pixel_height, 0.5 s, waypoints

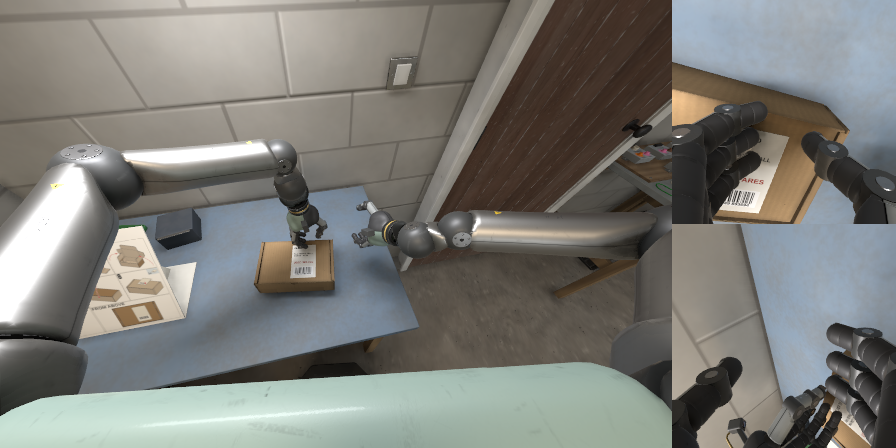R 77 531 420, -39 61 69, 8 77 -64, 65, tips 0 -42 145, 23 41 147, 0 41 146, -23 40 147. L -81 598 412, 13 99 3, 95 -13 28, 32, tips 0 23 145, 23 -22 147, 0 -27 148, -23 -25 148. Base. Head -3 52. Camera 705, 0 79 61, 100 0 0

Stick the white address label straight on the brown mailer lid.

R361221174500500500501t500500500i500500500m500500500r500500500 L291226168502477498528t500518500i500482500m500487499r500486499 E499499
